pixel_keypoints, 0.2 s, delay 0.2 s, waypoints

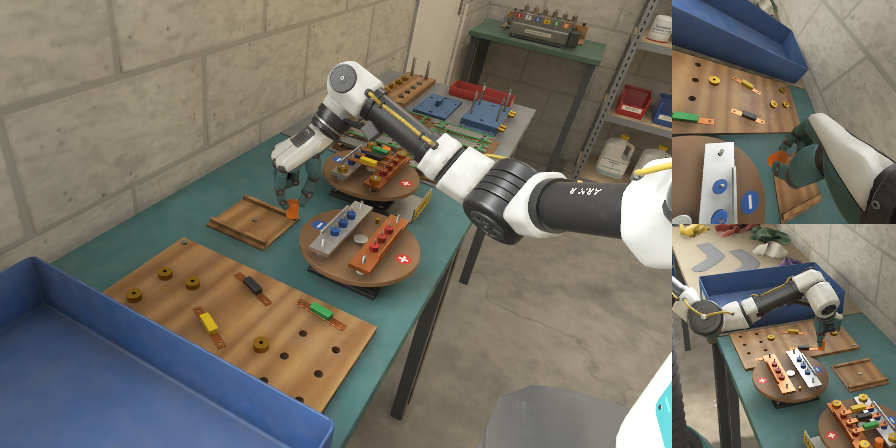R -77 -40 901, -12 82 56, -89 16 -42, 7, tips 15 32 124, 16 62 126, 7 45 63, -10 42 56, -22 42 51. Base. Camera 598, 12 -82 -56

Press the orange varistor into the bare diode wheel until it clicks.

R519359530514447527506451527t501512496i501489496m500499501r500499501l501499500 B500499500
